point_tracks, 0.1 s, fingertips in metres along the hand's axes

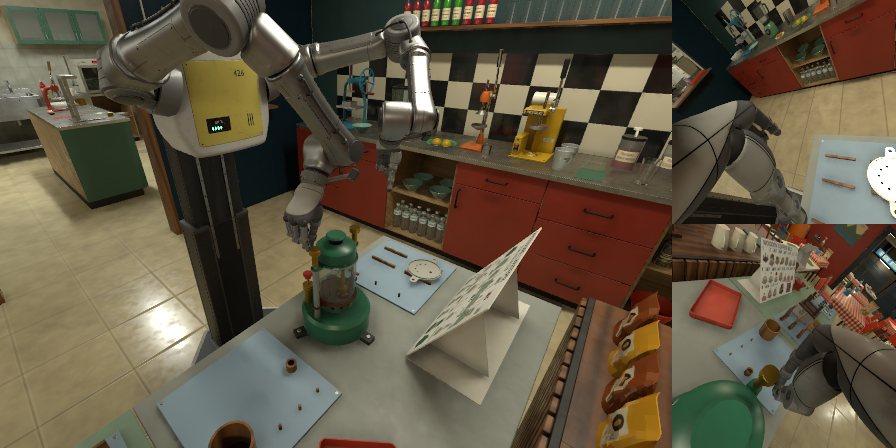R -68 54 761, -1 87 50, -45 44 -78, 0, tips 17 43 132, 20 53 132, 7 48 68, -11 46 60. L 165 -135 979, 0 88 48, -3 48 -88, 73, tips 9 10 133, 16 -112 134, 7 -47 80, -11 -43 71. Base. Camera 700, 0 -88 -48
0: (304.9, 200.4, 0.701)
1: (309.0, 243.5, 0.769)
2: (304.6, 247.7, 0.753)
3 thumb: (0.017, 0.043, 0.132)
4 index: (0.020, 0.053, 0.132)
5 middle: (0.007, 0.048, 0.068)
6 ring: (-0.011, 0.046, 0.060)
10: (391.7, 140.3, 0.922)
11: (390.4, 184.9, 0.938)
12: (386.9, 174.1, 1.020)
13 thumb: (0.009, 0.010, 0.133)
14 index: (0.016, -0.112, 0.134)
15 middle: (0.007, -0.047, 0.080)
16 ring: (-0.011, -0.043, 0.071)
base: (0.000, 0.000, 0.000)

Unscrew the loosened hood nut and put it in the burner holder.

0: (310.6, 201.8, 0.692)
1: (315.1, 245.6, 0.758)
2: (310.8, 249.8, 0.743)
3 thumb: (0.019, 0.058, 0.127)
4 index: (0.021, 0.040, 0.126)
10: (393.1, 141.2, 0.921)
11: (391.6, 185.8, 0.938)
12: (388.0, 174.9, 1.019)
13 thumb: (0.008, 0.010, 0.133)
14 index: (0.016, -0.111, 0.134)
15 middle: (0.007, -0.047, 0.079)
